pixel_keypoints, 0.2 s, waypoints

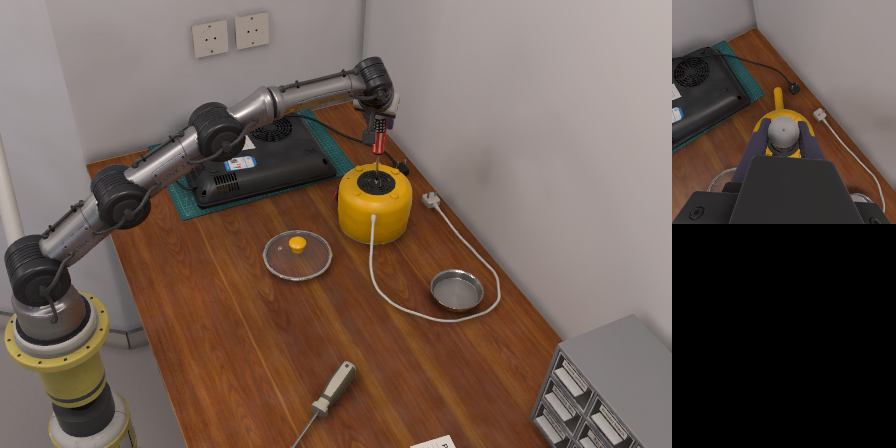R 90 -210 1543, 11 19 98, 96 22 -15, 33. Camera 1934, 3 -73 -69

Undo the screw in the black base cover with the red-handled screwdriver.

R541317499537346498547347502
